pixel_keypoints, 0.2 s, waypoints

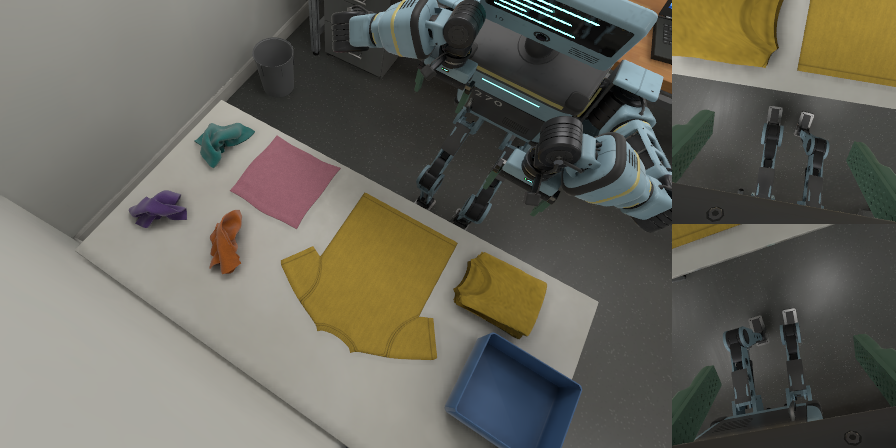R 264 -326 983, -1 42 91, -81 -54 24, 110. L 407 -63 890, -1 41 91, -81 -54 24, 110. Base. Camera 1898, 1 -41 -91

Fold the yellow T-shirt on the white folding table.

R613255500622328500578293500 L697418500647439500698482500 B530490506
